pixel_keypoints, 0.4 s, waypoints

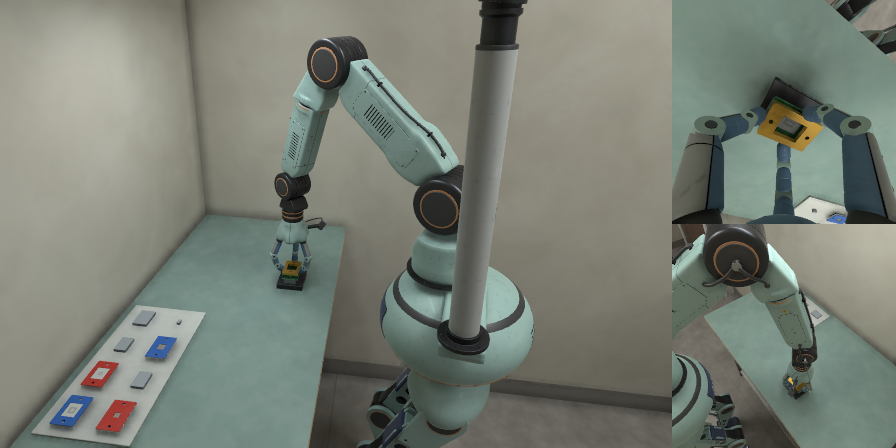R -127 119 1243, -5 90 44, -10 43 -90, 49, tips 0 -31 146, 29 16 147, -29 16 146. Base. Camera 739, 5 -89 -46

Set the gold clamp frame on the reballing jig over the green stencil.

R456507501457554497455569508t500505499i492496498m508496498 B500500500
